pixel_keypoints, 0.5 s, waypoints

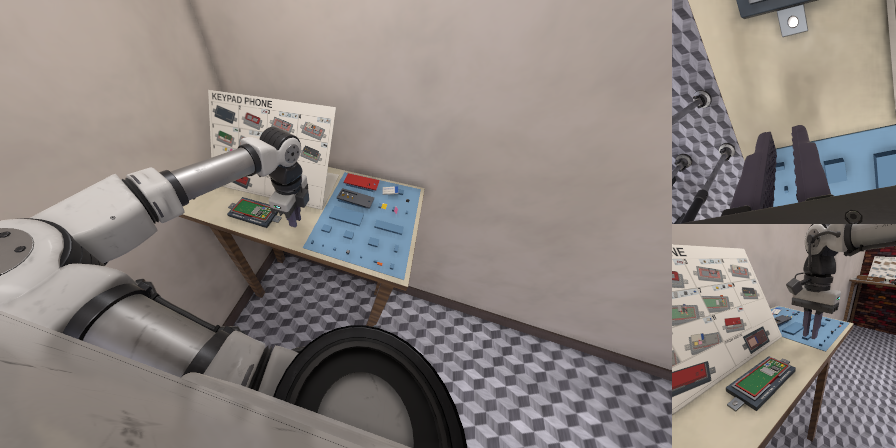R -114 -12 622, -1 63 77, 34 -73 60, 15. Camera 530, 0 -64 -77

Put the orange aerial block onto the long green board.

R535484392527542401531521413
